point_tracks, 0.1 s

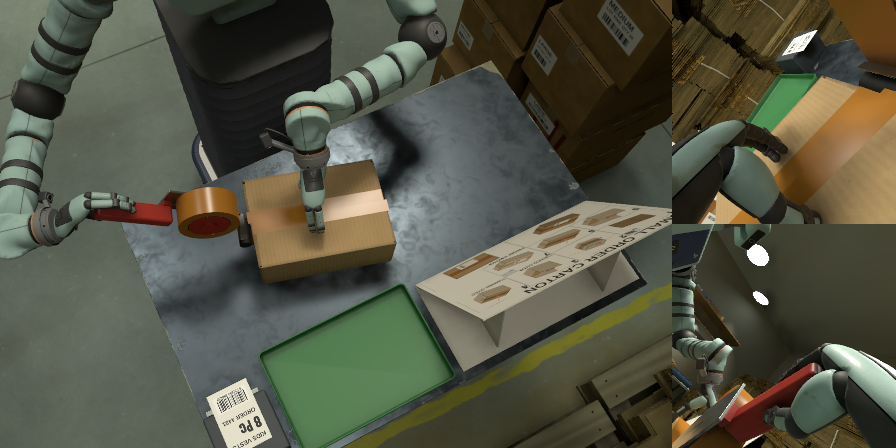R -353 -25 1124, 89 4 45, 42 -42 -81, 16, tips 11 25 104, 16 53 105, 3 54 105. L -47 -27 1278, -2 39 92, -19 -91 38, 65, tips 12 0 104, 17 -78 105, 3 -77 105. Base. Camera 2092, 2 -37 -93
0: (49.2, 204.8, 1.071)
1: (124.5, 212.7, 1.139)
2: (128.1, 203.5, 1.110)
3: (0.011, 0.025, 0.104)
4: (0.016, 0.053, 0.105)
5: (0.003, 0.054, 0.105)
10: (309.1, 181.3, 1.168)
11: (306.5, 189.5, 1.294)
12: (314.4, 229.2, 1.262)
13: (0.012, 0.000, 0.104)
14: (0.017, -0.078, 0.105)
15: (0.003, -0.077, 0.105)
base: (0.000, 0.000, 0.000)

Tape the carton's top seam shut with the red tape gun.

0: (53.3, 204.3, 1.069)
1: (129.8, 209.5, 1.129)
2: (131.5, 204.1, 1.112)
3: (0.017, 0.059, 0.087)
4: (0.017, 0.031, 0.094)
5: (0.004, 0.044, 0.101)
10: (309.6, 183.6, 1.176)
11: (307.1, 191.9, 1.302)
12: (314.6, 229.9, 1.271)
13: (0.013, -0.005, 0.105)
14: (0.018, -0.078, 0.105)
15: (0.004, -0.081, 0.106)
